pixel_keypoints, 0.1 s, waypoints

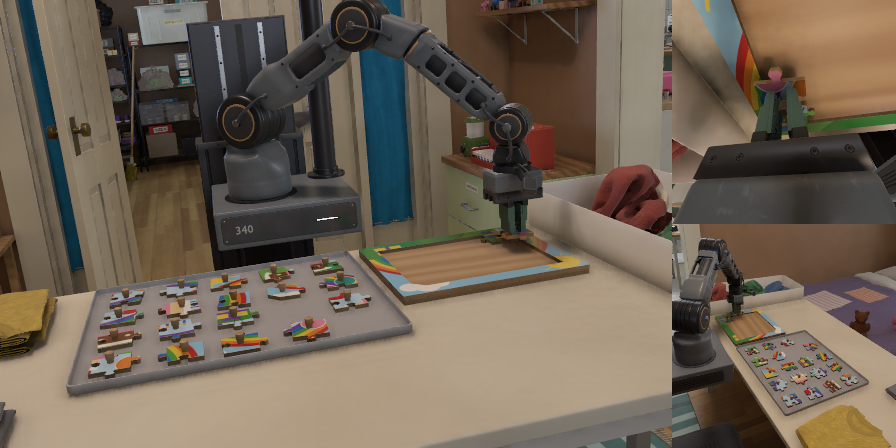R 333 0 1297, 9 96 26, -97 14 -19, 11. Base. Camera 424, -9 -96 -26

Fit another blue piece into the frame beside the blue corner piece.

R672421504679513503669515505 B500500500
